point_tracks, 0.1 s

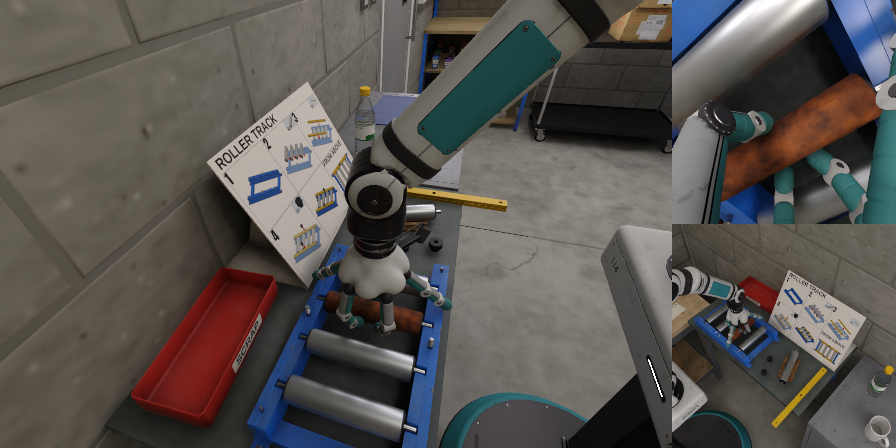R 61 145 570, 5 77 63, -32 61 -72, 42, tips 0 -29 146, 113 -37 129, 17 23 147, -17 23 147, -112 -36 130. Base. Camera 527, -5 -77 -63
0: (373.3, 258.9, 0.494)
1: (376.0, 295.7, 0.592)
2: (366.8, 325.1, 0.547)
3: (0.000, -0.029, 0.146)
4: (0.113, -0.037, 0.129)
5: (0.017, 0.023, 0.147)
6: (-0.017, 0.023, 0.147)
7: (-0.112, -0.036, 0.130)
base: (0.000, 0.000, 0.000)

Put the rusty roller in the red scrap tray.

0: (373.2, 258.8, 0.494)
1: (374.7, 299.5, 0.585)
2: (368.2, 320.5, 0.554)
3: (0.000, -0.024, 0.146)
4: (0.114, -0.037, 0.128)
5: (0.014, 0.020, 0.147)
6: (-0.014, 0.019, 0.147)
